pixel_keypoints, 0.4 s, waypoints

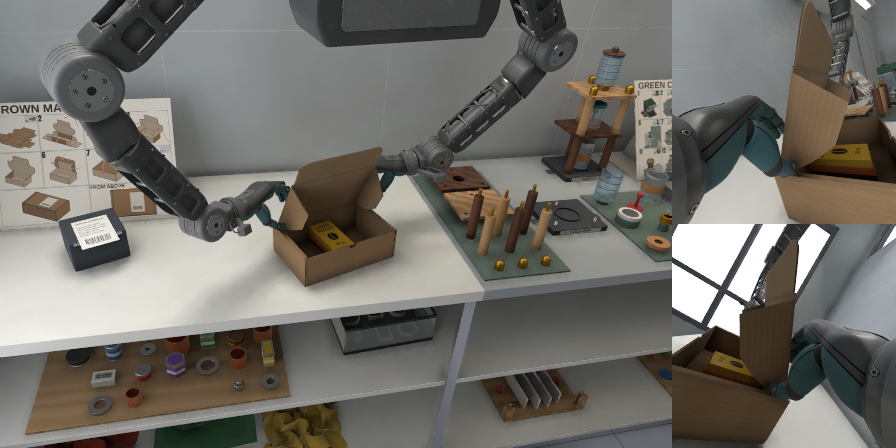R 52 -71 1304, -65 74 18, -70 -48 -53, 45, tips 16 18 124, 20 76 125, 4 79 126, -12 79 122. L -114 -26 1221, 53 38 75, -28 92 -27, 48, tips 16 -16 124, 21 -79 125, 4 -79 125, -12 -80 122. Base. Camera 762, 5 -83 -55

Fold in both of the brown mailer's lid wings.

R552401492531469504510451491t490487499i502501500r500500500 L415450501443506501454460502t495508500i500500500r500500500 B500500500
